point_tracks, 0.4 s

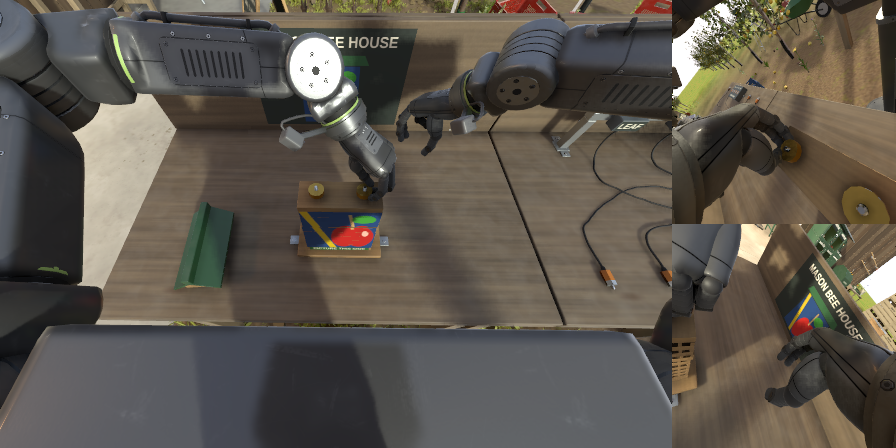R 151 -157 473, 0 48 88, -63 -68 37, 40, tips 12 13 104, 20 65 105, 5 65 105, -9 34 56, -18 33 50. L 53 -59 428, 0 47 88, -90 -39 21, 0, tips -1 -42 96, 21 -53 104, 5 -51 104, -9 -36 47, -18 -35 43. Base. Camera 563, 0 -47 -88
0: (436.1, 79.5, 0.368)
1: (425.4, 150.2, 0.462)
2: (401.9, 132.8, 0.484)
3: (0.012, 0.013, 0.104)
4: (0.020, 0.065, 0.105)
5: (0.005, 0.065, 0.105)
6: (-0.009, 0.034, 0.056)
7: (-0.018, 0.033, 0.050)
10: (375.6, 134.7, 0.322)
11: (360.1, 187.0, 0.430)
12: (370.7, 191.2, 0.426)
13: (-0.001, -0.042, 0.096)
14: (0.021, -0.053, 0.104)
15: (0.005, -0.051, 0.104)
16: (-0.009, -0.036, 0.047)
17: (-0.018, -0.035, 0.043)
base: (0.000, 0.000, 0.000)

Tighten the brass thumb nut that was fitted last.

0: (435.4, 79.4, 0.367)
1: (425.0, 150.3, 0.461)
2: (401.4, 132.7, 0.483)
3: (0.012, 0.012, 0.104)
4: (0.020, 0.066, 0.105)
7: (-0.018, 0.033, 0.049)
10: (374.1, 134.7, 0.322)
11: (358.9, 187.0, 0.430)
12: (369.4, 191.3, 0.425)
13: (0.013, -0.045, 0.098)
14: (0.018, -0.042, 0.102)
15: (0.005, -0.042, 0.101)
17: (-0.018, -0.034, 0.043)
